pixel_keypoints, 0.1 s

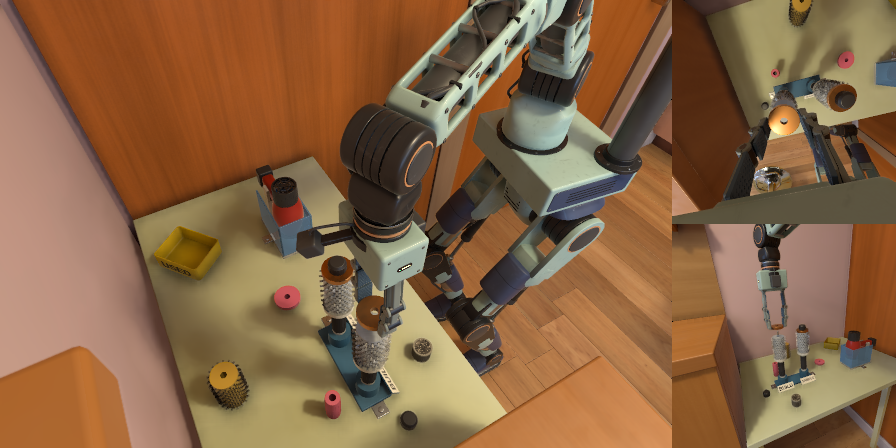R 54 114 621, 2 65 76, -47 -66 58, 50. Camera 1606, -2 -65 -76

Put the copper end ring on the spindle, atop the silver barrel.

R541546506548648509526598501
